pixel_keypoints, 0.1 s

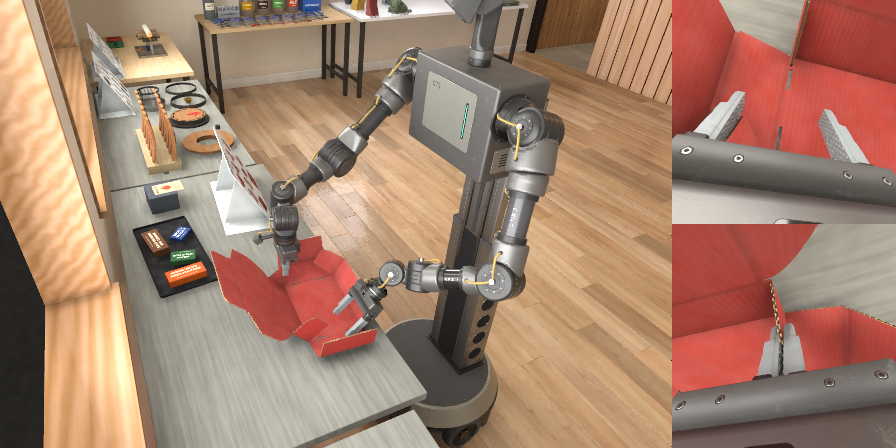R -166 153 1619, -6 83 56, -36 -54 76, 2. L 23 289 1468, -68 71 18, -37 -54 76, 87. Base. Camera 1125, 3 -82 -57

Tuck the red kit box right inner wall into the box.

R458523509452570507451566502 L530605502497630500509664504 B500500500
